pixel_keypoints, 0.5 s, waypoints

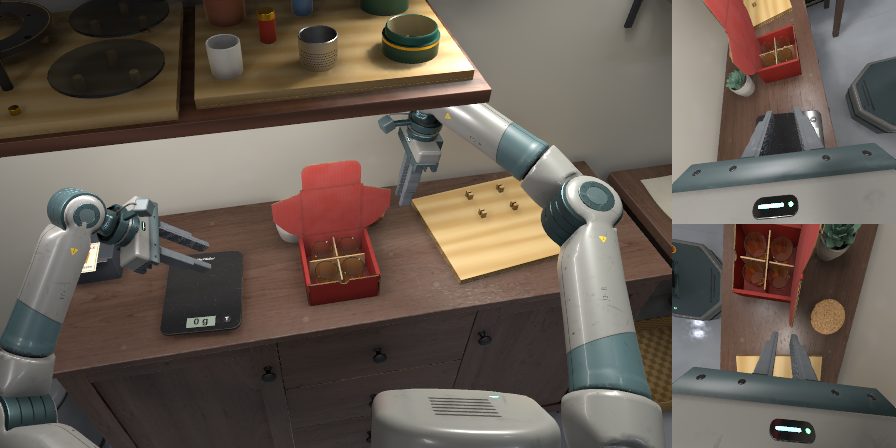R 149 -62 1162, -13 71 69, -17 -70 69, 22. L -264 64 1036, 58 32 74, 21 83 -52, 38. Base. Camera 961, -1 -70 -72

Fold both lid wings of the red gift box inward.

R578388502568463503563444502 L371448579413503570412483563 B500501500
